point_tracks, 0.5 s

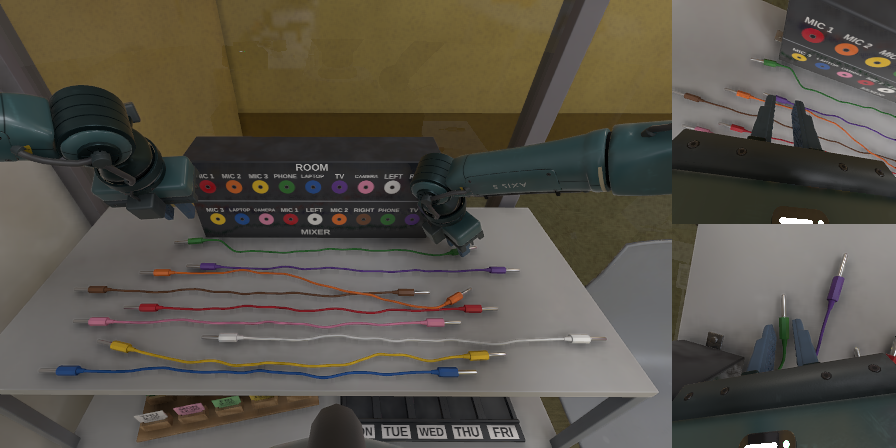R 240 41 637, 44 52 73, 43 59 -68, 22. L -248 -21 512, -6 35 94, 99 -7 8, 22. Base. Head 0 41. Camera 1279, 0 -75 -66
0: (445.3, 210.4, 0.550)
1: (449.9, 237.4, 0.652)
2: (464.7, 251.0, 0.623)
10: (138.8, 172.1, 0.400)
11: (191.2, 209.0, 0.514)
12: (163.9, 210.7, 0.510)
base: (0.000, 0.000, 0.000)
head: (0.002, 0.719)

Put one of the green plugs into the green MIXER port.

0: (443.3, 216.5, 0.559)
1: (448.1, 242.1, 0.661)
2: (462.6, 255.7, 0.632)
10: (139.2, 172.2, 0.400)
11: (191.4, 209.0, 0.514)
12: (164.2, 210.7, 0.511)
